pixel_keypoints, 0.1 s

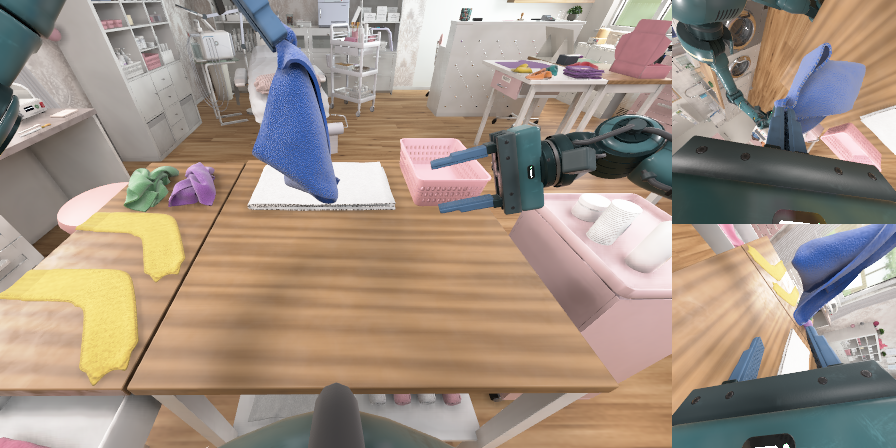R 164 -58 409, -92 18 35, -30 -90 -32, 60. L -67 -204 286, 62 76 21, -19 -11 98, 3. Base. Head 0 40. Camera 1279, 0 -77 -64

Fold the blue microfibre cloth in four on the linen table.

R694417517609483500599410523 L350096472436224492434212508 B500500500
